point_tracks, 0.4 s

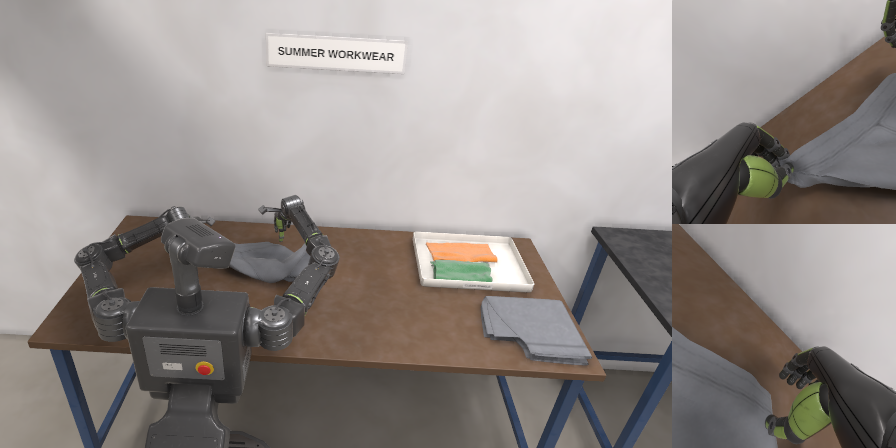R -225 40 1969, -12 84 53, -26 -54 80, 51, tips 15 14 124, 21 80 125, 4 79 126, -12 80 121, -28 82 109. L -524 60 1870, -4 75 66, 1 66 -75, 0, tips 20 -50 120, 22 -60 127, 4 -50 123, -12 -50 121, -27 -52 110. Base. Camera 1154, 5 -85 -52
0: (280.3, 207.3, 1.905)
1: (280.1, 238.1, 1.941)
2: (277.1, 228.2, 1.997)
3: (0.015, 0.014, 0.124)
4: (0.021, 0.080, 0.125)
5: (0.004, 0.079, 0.126)
6: (-0.012, 0.080, 0.121)
7: (-0.028, 0.082, 0.109)
10: (191.8, 214.7, 1.791)
11: (196.0, 240.7, 1.862)
12: (197.0, 237.1, 1.877)
13: (0.020, -0.050, 0.120)
14: (0.022, -0.060, 0.127)
15: (0.004, -0.050, 0.123)
16: (-0.012, -0.050, 0.121)
17: (-0.027, -0.052, 0.110)
base: (0.000, 0.000, 0.000)

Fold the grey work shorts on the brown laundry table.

0: (280.2, 209.6, 1.905)
1: (280.1, 240.3, 1.941)
2: (276.7, 230.2, 1.998)
3: (0.015, 0.013, 0.124)
5: (0.004, 0.080, 0.126)
6: (-0.012, 0.081, 0.121)
7: (-0.028, 0.083, 0.109)
10: (191.7, 214.6, 1.791)
11: (195.9, 240.7, 1.862)
12: (196.9, 237.1, 1.877)
13: (0.020, -0.076, 0.103)
14: (0.020, -0.033, 0.115)
15: (0.005, -0.045, 0.120)
